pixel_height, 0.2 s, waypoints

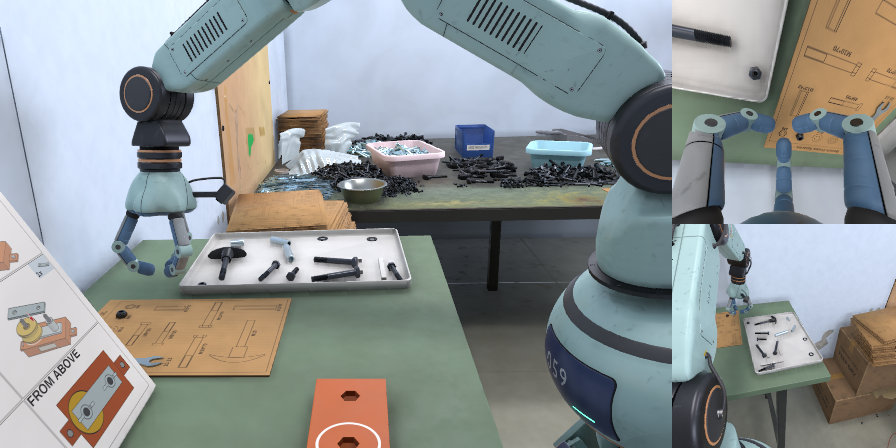R -258 306 751, -5 99 -15, -26 -16 -95, 22, tips 0 -19 132, 16 9 132, -17 9 132. Base. Camera 351, -1 30 95, 100 3 0

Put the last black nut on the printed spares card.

R192267040489476503501t500500500i501501500m500500500 B500500500
